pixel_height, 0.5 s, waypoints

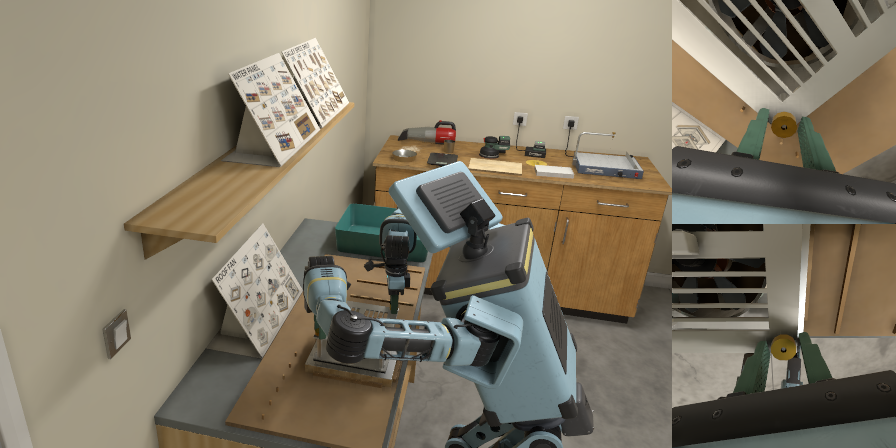R 199 993 1544, 1 100 -1, 3 1 100, 35. L -31 994 1408, -1 100 -1, 33 -1 -95, 35. Base. Camera 1141, 1 42 91, 100 -2 0

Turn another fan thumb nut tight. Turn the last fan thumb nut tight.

R393305148499386501500 L319329147502384501500 B500500500
